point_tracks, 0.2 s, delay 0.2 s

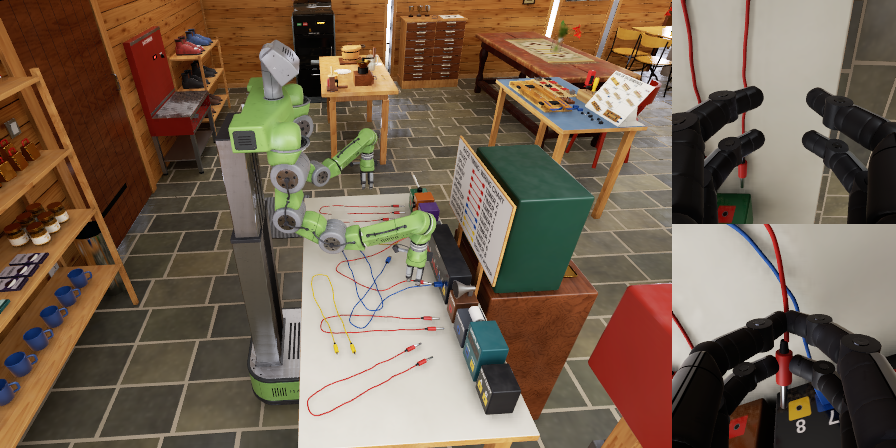R 289 204 1502, 1 82 57, 34 -54 77, 0, tips 18 -3 147, 18 6 147, -18 11 145, -18 -11 145. L 153 -197 2040, 2 82 58, -5 -57 82, 30, tips 18 23 147, 18 -23 147, -18 -23 147, -18 23 147. Base. Camera 1918, -3 -82 -57
0: (416.5, 252.8, 1.434)
1: (412.7, 279.8, 1.495)
2: (413.7, 276.3, 1.510)
3: (0.018, -0.003, 0.147)
4: (0.018, 0.006, 0.147)
5: (-0.018, 0.011, 0.145)
6: (-0.018, -0.011, 0.145)
10: (366.0, 162.1, 1.971)
11: (364.9, 181.3, 2.061)
12: (366.0, 186.2, 2.020)
13: (0.018, 0.023, 0.147)
14: (0.018, -0.023, 0.147)
15: (-0.018, -0.023, 0.147)
16: (-0.018, 0.023, 0.147)
base: (0.000, 0.000, 0.000)

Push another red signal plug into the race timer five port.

0: (416.8, 244.0, 1.507)
1: (413.5, 270.2, 1.567)
2: (412.5, 266.7, 1.584)
3: (0.018, 0.032, 0.120)
4: (0.018, -0.043, 0.106)
5: (-0.018, -0.033, 0.112)
6: (-0.018, 0.032, 0.112)
